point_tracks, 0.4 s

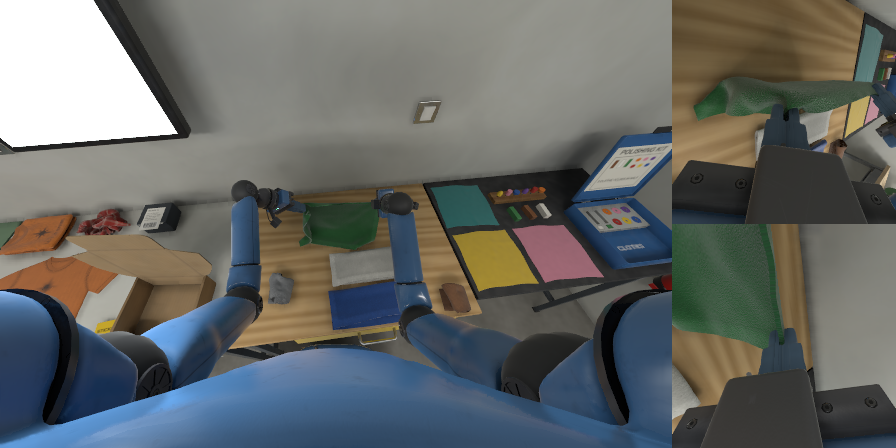R 161 -84 863, -9 -13 99, -10 -98 -14, 3. L -130 -58 836, 63 15 76, 76 -31 -57, 4. Base. Head 0 56. Camera 1662, 0 -56 -83
0: (386.7, 202.5, 0.744)
1: (377.1, 204.1, 0.864)
2: (376.7, 198.1, 0.861)
10: (273.1, 199.9, 0.745)
11: (302.4, 206.2, 0.829)
12: (298.1, 208.4, 0.843)
base: (0.000, 0.000, 0.000)
head: (0.001, 0.977)

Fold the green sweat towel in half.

0: (387.7, 200.8, 0.723)
1: (377.6, 202.4, 0.843)
2: (377.2, 197.0, 0.840)
10: (275.4, 196.7, 0.716)
11: (301.8, 205.7, 0.812)
12: (297.4, 206.3, 0.822)
